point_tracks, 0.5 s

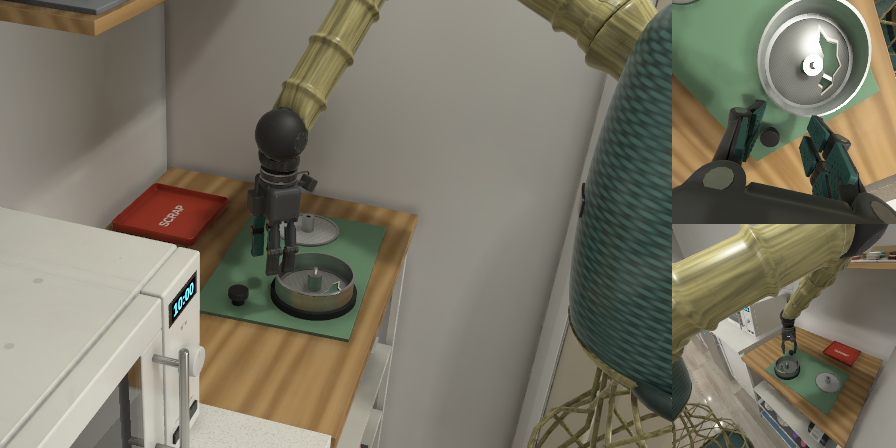R -112 55 1444, -10 87 48, 45 47 -76, 56. Base. Camera 860, 8 -87 -48
0: (276.2, 193.9, 1.386)
1: (263.6, 243.6, 1.473)
2: (280.2, 264.9, 1.415)
base: (0.000, 0.000, 0.000)

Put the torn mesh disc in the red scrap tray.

0: (320.6, 192.4, 1.410)
1: (305.3, 241.9, 1.495)
2: (325.8, 262.1, 1.440)
